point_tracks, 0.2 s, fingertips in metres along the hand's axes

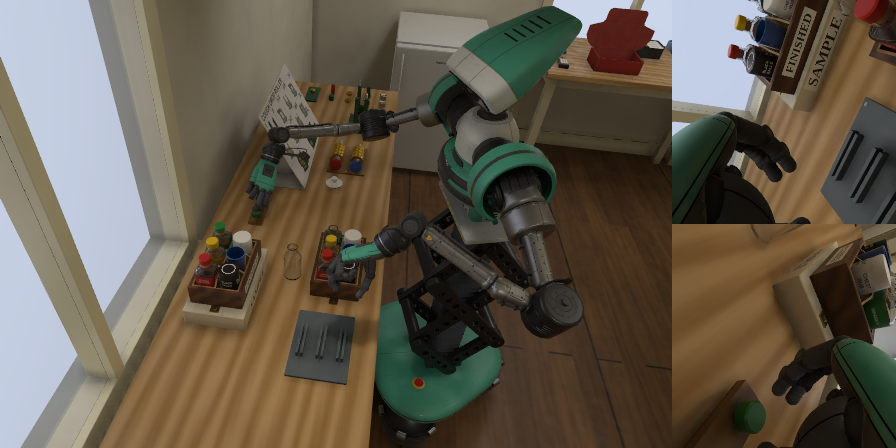R -246 -67 1572, -46 68 58, 5 67 -74, 39, tips 15 20 124, 23 74 125, 6 74 125, -10 41 66, -22 39 59. L 29 151 1152, -23 94 24, 91 30 -27, 38, tips 15 -20 124, 23 -73 125, 6 -73 125, -10 -40 66, -22 -39 59. Base. Camera 1061, 5 -75 -66
0: (271.4, 173.6, 1.503)
1: (257.5, 195.8, 1.594)
2: (256.3, 207.7, 1.550)
3 thumb: (0.015, 0.020, 0.124)
4 index: (0.023, 0.074, 0.125)
5 middle: (0.006, 0.074, 0.125)
6 ring: (-0.010, 0.041, 0.066)
7 little: (-0.022, 0.039, 0.059)
10: (360.4, 239.7, 1.123)
11: (359.3, 292.5, 1.144)
12: (336.1, 284.0, 1.160)
13 thumb: (0.015, -0.020, 0.124)
14 index: (0.023, -0.073, 0.125)
15 middle: (0.006, -0.073, 0.125)
16 ring: (-0.010, -0.040, 0.066)
17 little: (-0.022, -0.039, 0.059)
base: (0.000, 0.000, 0.000)

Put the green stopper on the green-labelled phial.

0: (271.5, 175.9, 1.508)
1: (257.6, 197.5, 1.600)
2: (256.3, 210.1, 1.554)
3 thumb: (0.015, 0.018, 0.124)
4 index: (0.023, 0.076, 0.125)
5 middle: (0.006, 0.075, 0.125)
7 little: (-0.021, 0.039, 0.060)
10: (360.4, 239.7, 1.123)
11: (359.3, 292.4, 1.144)
12: (336.1, 284.0, 1.160)
16 ring: (-0.010, -0.040, 0.065)
17 little: (-0.021, -0.039, 0.059)
